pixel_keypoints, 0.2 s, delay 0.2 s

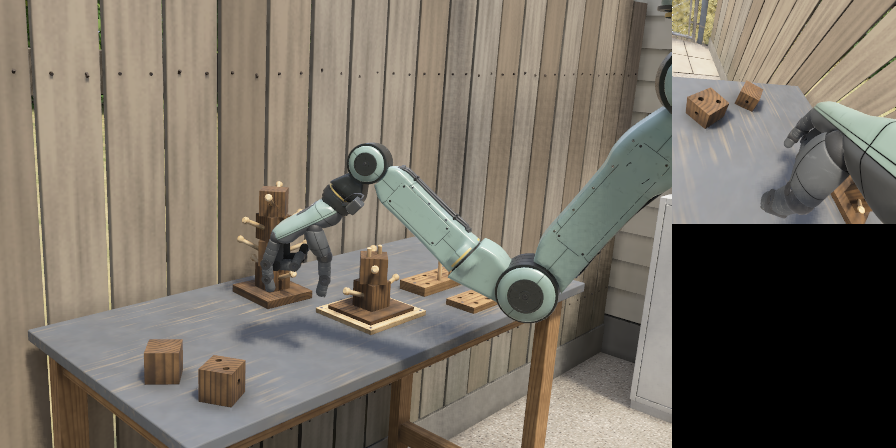R -74 111 1307, -4 97 24, -99 -8 14, 50, tips 19 9 149, 19 103 150, 8 53 90, -13 48 80. Camera 569, 4 -97 -24

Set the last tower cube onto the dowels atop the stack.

R428524440447628440405620444t500500500i500500500m500500500r499500500
